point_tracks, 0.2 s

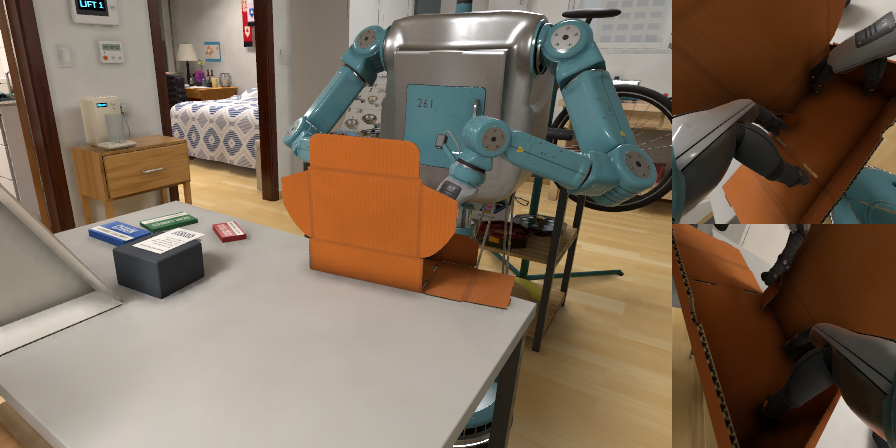R 25 67 992, -1 95 32, 12 32 -94, 88, tips 15 -6 124, 21 98 126, 3 97 125. L 185 32 912, 2 69 72, 66 -55 51, 75, tips 15 -5 126, 21 -96 127, 4 -94 125. Base. Camera 415, 1 -94 -34
0: (347.8, 200.1, 0.954)
1: (343.3, 245.5, 1.043)
2: (350.5, 265.1, 0.941)
3: (0.015, -0.006, 0.124)
4: (0.021, 0.098, 0.126)
5: (0.003, 0.097, 0.125)
10: (438.8, 194.2, 0.825)
11: (443.4, 226.1, 0.936)
12: (416.0, 254.0, 0.888)
13: (0.015, -0.005, 0.126)
14: (0.021, -0.096, 0.127)
15: (0.004, -0.094, 0.125)
base: (0.000, 0.000, 0.000)

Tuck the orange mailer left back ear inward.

0: (348.0, 203.4, 0.957)
1: (343.6, 248.0, 1.047)
2: (350.9, 268.1, 0.946)
3: (0.016, -0.003, 0.125)
5: (0.004, 0.101, 0.126)
10: (424.3, 190.4, 0.844)
11: (431.3, 227.8, 0.950)
12: (402.8, 255.7, 0.885)
13: (0.015, 0.005, 0.125)
14: (0.021, -0.098, 0.125)
15: (0.005, -0.099, 0.125)
